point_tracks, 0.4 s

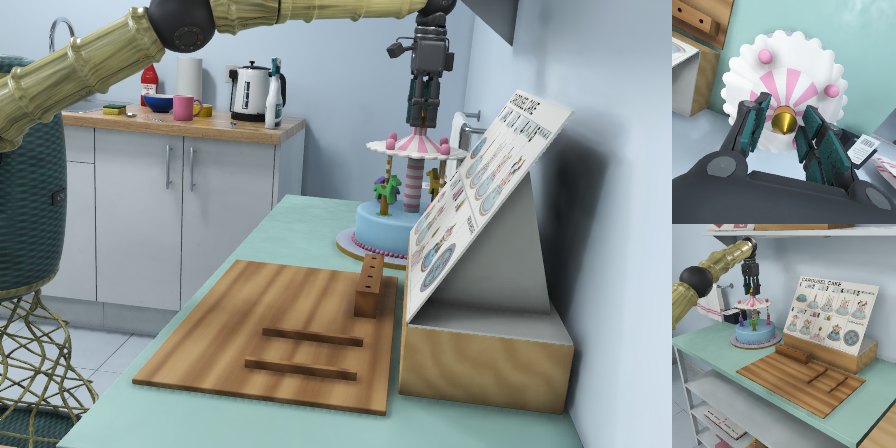R 171 -215 1377, -8 97 25, -3 -25 97, 44. Base. Camera 1244, 8 -96 -25
0: (427.2, 54.4, 1.347)
1: (422.9, 117.6, 1.346)
2: (418.0, 114.3, 1.408)
base: (0.000, 0.000, 0.000)

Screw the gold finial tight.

0: (427.1, 54.1, 1.348)
1: (421.3, 116.1, 1.366)
2: (419.4, 114.9, 1.389)
